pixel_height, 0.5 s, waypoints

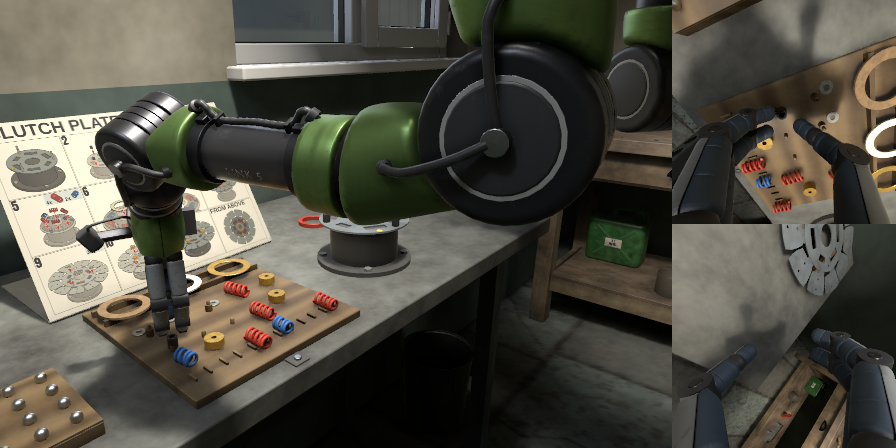R 284 199 1040, -16 79 59, -20 -61 76, 60, tips 0 -39 145, 12 38 146, -12 38 146. L -208 304 560, 0 100 0, -39 0 92, 20, tips 0 19 145, 12 -18 146, -12 -19 147. Base. Camera 347, 0 32 95, 100 1 0

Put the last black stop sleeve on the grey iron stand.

R475151149500500500501t500500499i500500500m500500500 L171330021500500500501t500499500i500500500m500500500 B500500500
